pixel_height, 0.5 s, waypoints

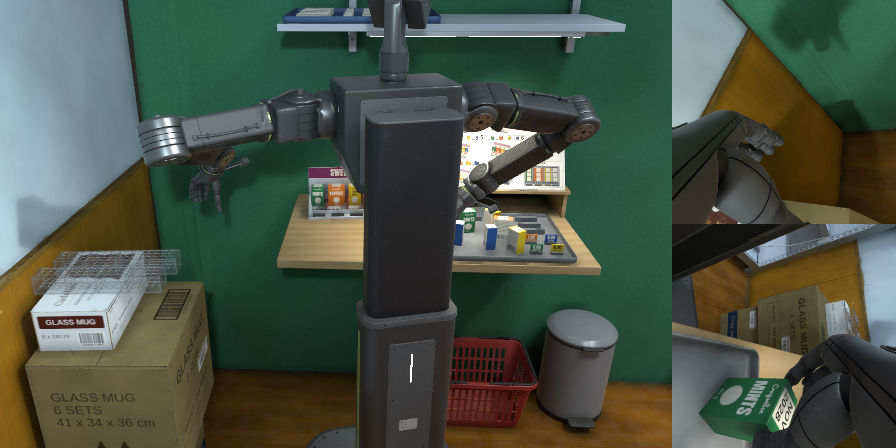R 298 730 1624, -32 87 38, -76 0 -65, 26, tips 13 12 104, 13 63 105, 5 37 56, -8 34 50, -18 34 45. L -352 620 1573, 0 100 0, 60 0 -80, 81, tips 13 10 103, 18 -89 104, 3 -90 105, -11 -90 102, -24 -88 86. Base. Camera 802, 0 40 92, 100 0 0

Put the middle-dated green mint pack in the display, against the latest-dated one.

R435218105500500500485t501515498i502486498m500501497r500501497l500501498 L210202181 B500500500
